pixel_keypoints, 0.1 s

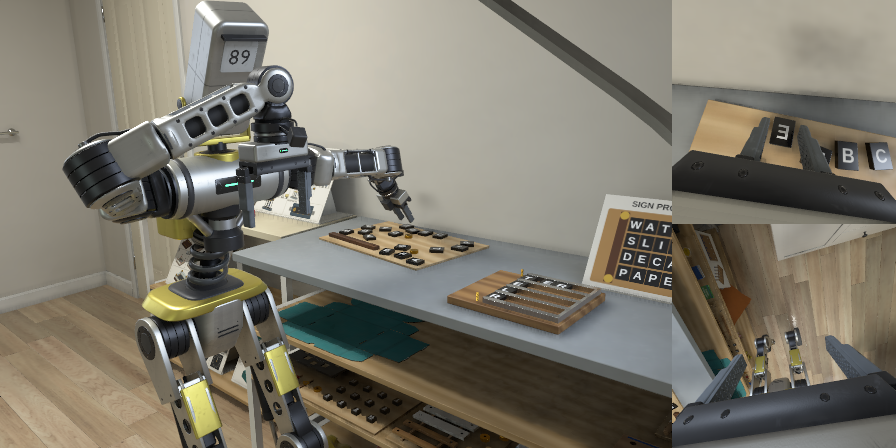R -97 -18 969, 4 97 24, -70 20 -68, 110. L 243 -23 2012, 49 69 53, 60 17 -78, 40. Base. Camera 519, -4 -97 -24

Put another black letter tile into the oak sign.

R437376500 L553454500574493500562489500 B500500500
